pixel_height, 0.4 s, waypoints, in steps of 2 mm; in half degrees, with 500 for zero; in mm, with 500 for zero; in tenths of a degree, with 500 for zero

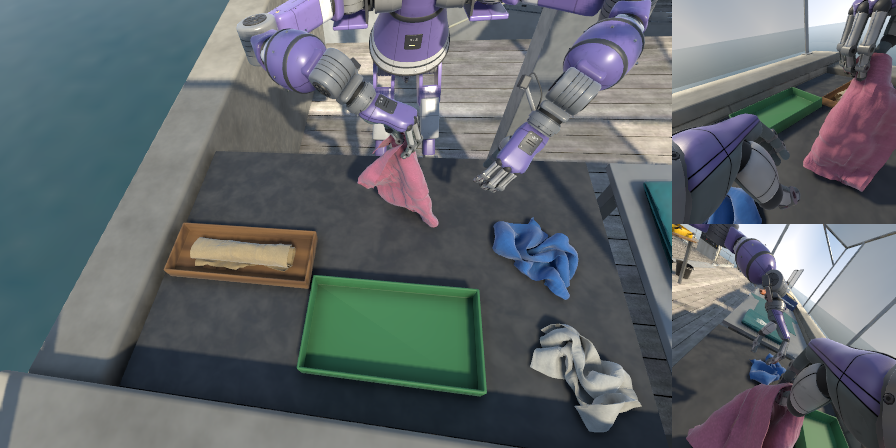R 92 582 553, 23 97 -9, 90 -24 -36, 0, tips 16 46 122, 21 56 125, 4 52 124, -13 50 122. L 275 666 533, -37 91 20, 48 0 88, 39, tips 15 -20 125, 21 -74 126, 4 -74 126, -13 -74 122. Base. Camera 1647, -9 85 52, 99 11 0

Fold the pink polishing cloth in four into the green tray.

R403131544498526494500t502520490i499483493m500496498r500500500 L483171491t500499500i500500500m500500500r500501500 B500500500
